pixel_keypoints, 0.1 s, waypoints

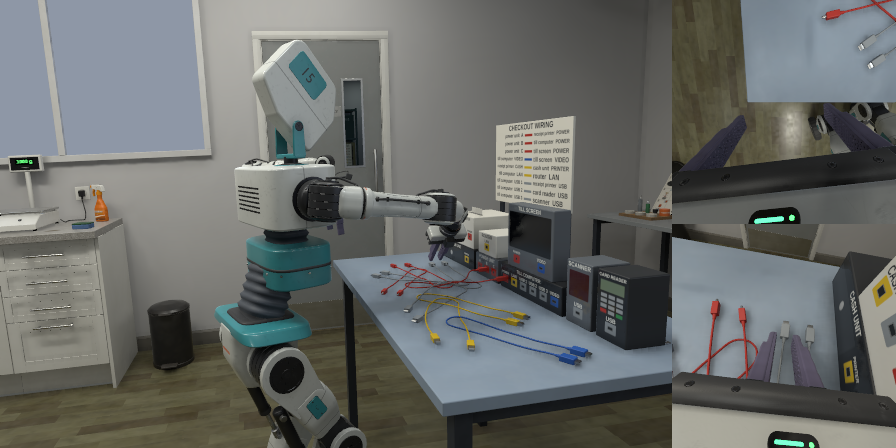R 369 120 1716, -9 60 79, 98 -8 17, 25. L -3 19 1816, 14 97 18, 31 13 -94, 128. Base. Camera 444, -5 -99 -15

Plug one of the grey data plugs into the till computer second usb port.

R603524520589552519601550519 L494461500504510500493502500 B500500500
